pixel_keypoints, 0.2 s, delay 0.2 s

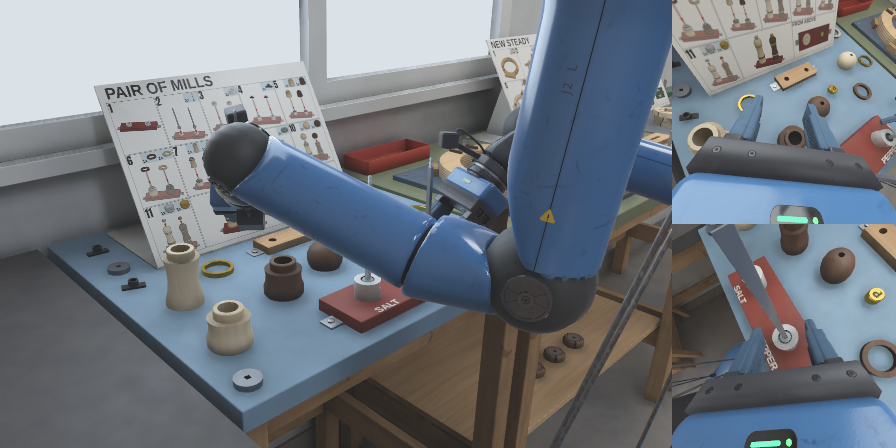R 135 33 925, -65 76 2, -38 -35 86, 57. L -108 -19 878, -3 22 97, 100 -1 4, 57. Base. Camera 422, 0 -93 -38

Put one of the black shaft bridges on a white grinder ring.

R664386501623491503597464503 L360403522392443518359444520 B500500500
